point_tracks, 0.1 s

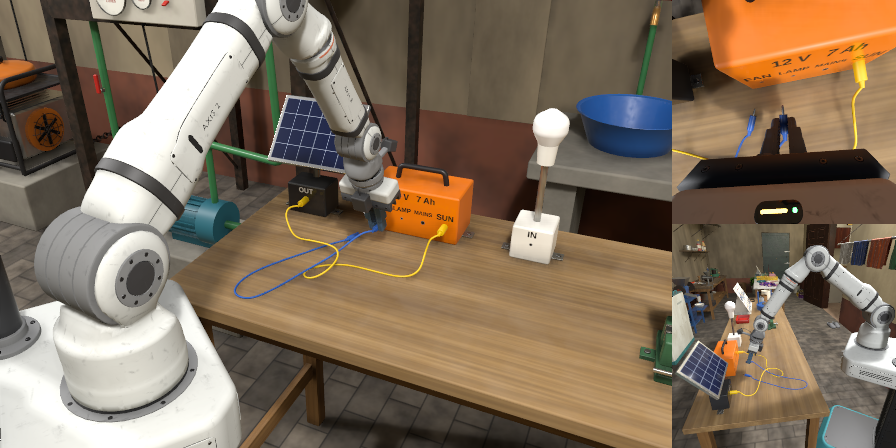R 86 -2 1290, 21 68 71, 84 24 -48, 11. Base. Camera 675, -2 -88 -48
0: (366.7, 180.3, 1.206)
1: (370.1, 220.4, 1.298)
2: (382.9, 224.0, 1.283)
base: (0.000, 0.000, 0.000)

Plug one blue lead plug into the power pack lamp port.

0: (378.5, 182.3, 1.207)
1: (381.7, 222.6, 1.297)
2: (390.6, 224.4, 1.289)
